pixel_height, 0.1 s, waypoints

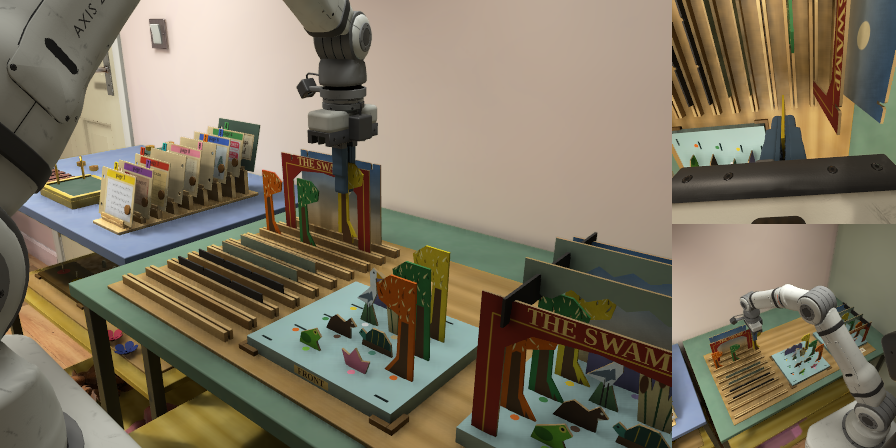R 10 254 884, 0 100 1, 68 -1 73, 3. Base. Camera 411, 0 34 94, 100 1 0

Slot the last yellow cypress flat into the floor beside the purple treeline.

R347202153500500500497
